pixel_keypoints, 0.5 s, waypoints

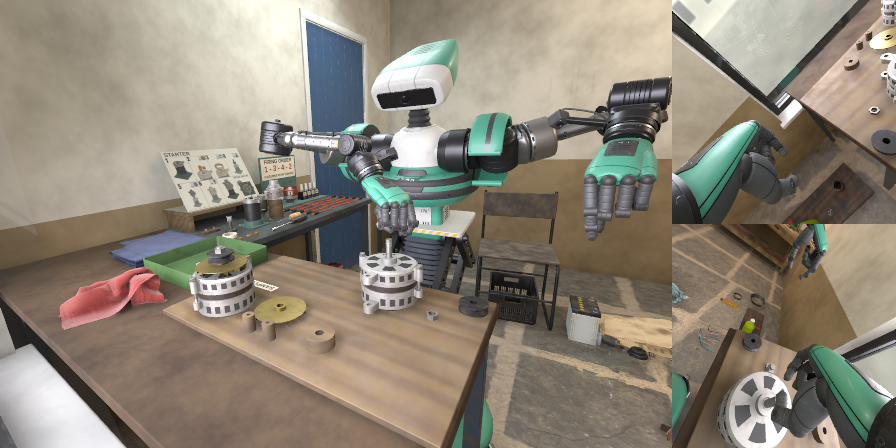R 130 27 696, 6 96 26, 61 18 -78, 8, tips 18 30 106, 18 64 108, 6 43 74, -10 40 66, -21 39 60. L 404 6 495, 5 97 25, 72 -21 66, 19, tips 15 -23 124, 15 -71 125, 6 -44 74, -10 -40 66, -21 -39 60. Base. Camera 371, -5 -97 -25

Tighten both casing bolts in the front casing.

R571442471566525462576526483t500500500i500500500m500500500r500500500l500500500 L769386500759500503754509497t500500500i500500500m500500500r500500499l500500500 B500500500
